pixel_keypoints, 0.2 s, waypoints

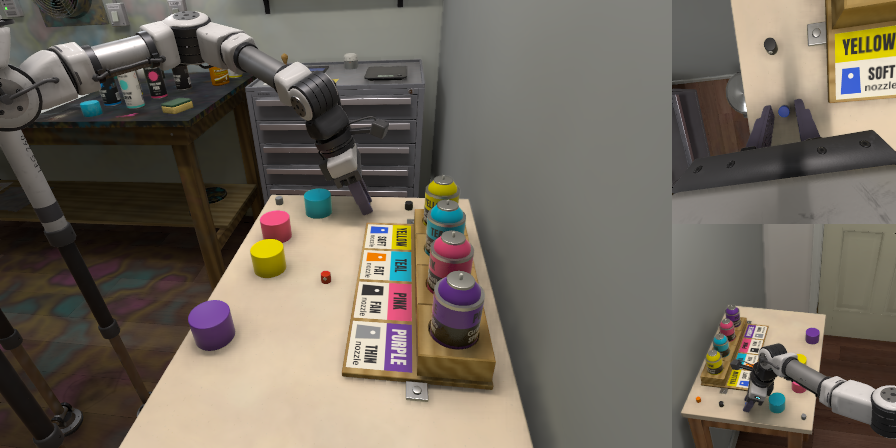R 57 -41 790, 42 78 47, -3 53 -85, 30. Camera 1248, -6 -85 -52

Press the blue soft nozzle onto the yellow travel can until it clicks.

R502387500528463484529471517
